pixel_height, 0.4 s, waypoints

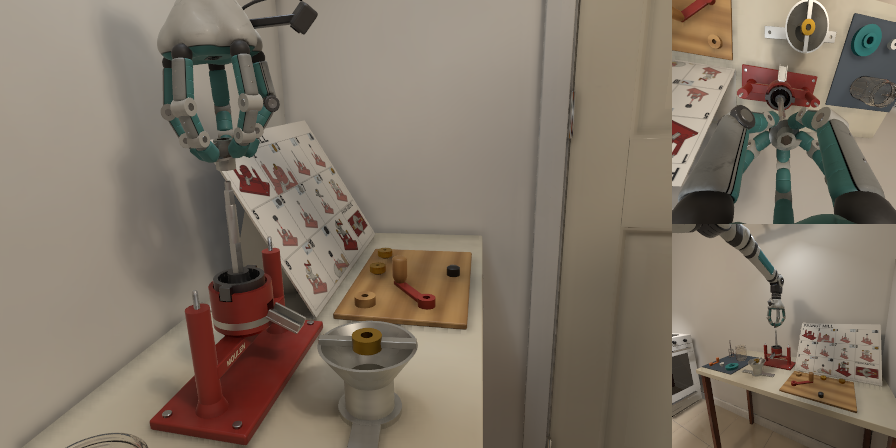R -121 47 512, 3 100 -7, -88 -1 -48, 30, tips 0 -23 147, 20 -6 145, 13 19 147, -14 18 146, -22 -7 146. Base. Camera 320, -2 27 96, 100 6 0

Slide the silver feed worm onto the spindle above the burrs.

R231200212492499497485t500508496i499499501m494494496r504492496l507504497 B500500500
